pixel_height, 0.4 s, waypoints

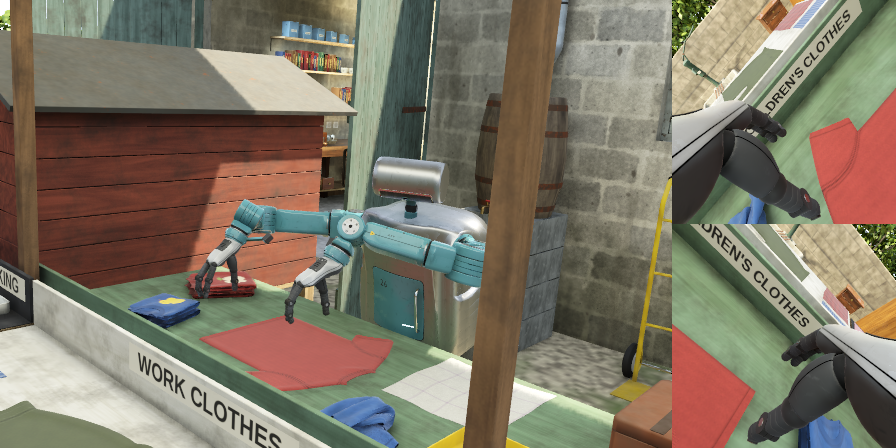R -281 576 1787, 0 100 0, -69 0 -72, 88, tips 15 -3 125, 21 98 126, 4 102 125. L -31 542 1540, 0 100 0, 81 0 58, 88, tips 15 3 125, 21 -98 126, 4 -102 125. Base. Camera 718, 1 20 98, 100 -6 0

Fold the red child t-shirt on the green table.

R217296120500500500491t500504499i500494500m500492500 L297325146500495500491t500496499i500506500m500508500
